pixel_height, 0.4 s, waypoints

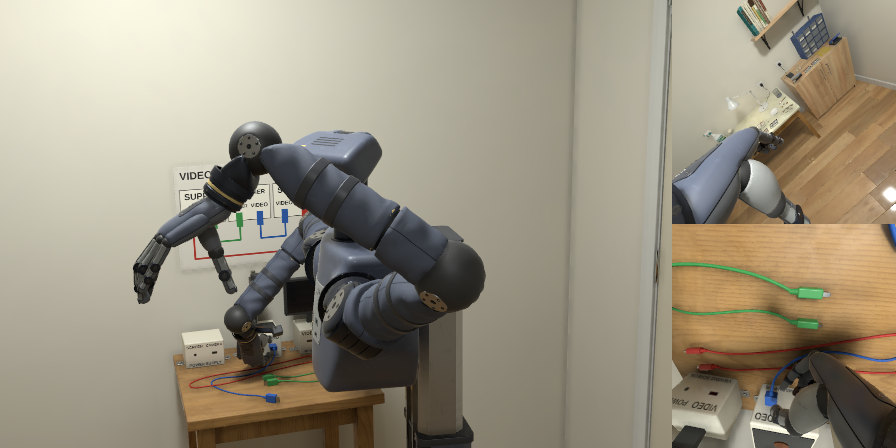R -216 830 2203, 29 19 94, -13 98 -16, 12, tips 15 28 124, 15 66 125, 6 44 74, -10 40 66, -21 39 60. L -218 332 1125, 0 100 0, 99 0 12, 96, tips 15 12 123, 21 -106 124, 4 -106 125, -13 -107 122, -28 -104 102. Base. Camera 880, -1 21 98, 100 3 0

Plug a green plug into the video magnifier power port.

R265342073463471520501t500500500i500500500m500500500r500500500l499500499 L188287549500500500500 B500500500
